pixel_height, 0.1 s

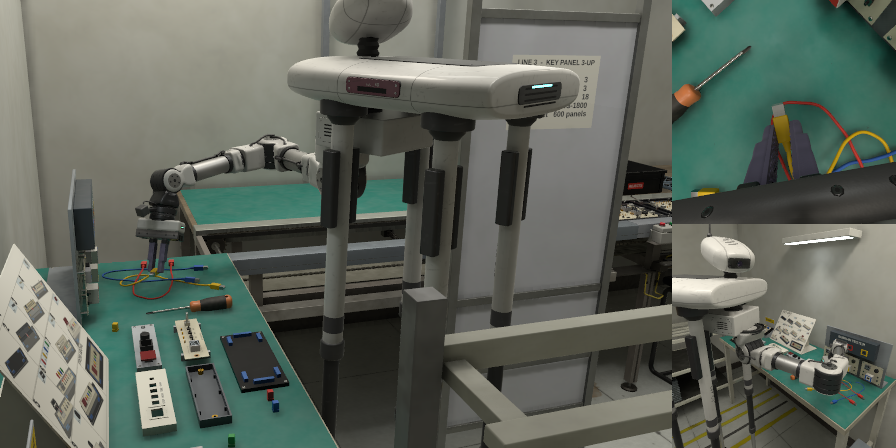R -438 606 1612, -6 91 -41, -99 0 16, 14. Base. Camera 677, 1 28 96, 100 -3 0

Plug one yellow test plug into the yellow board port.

R148265073500536500486 B500500500
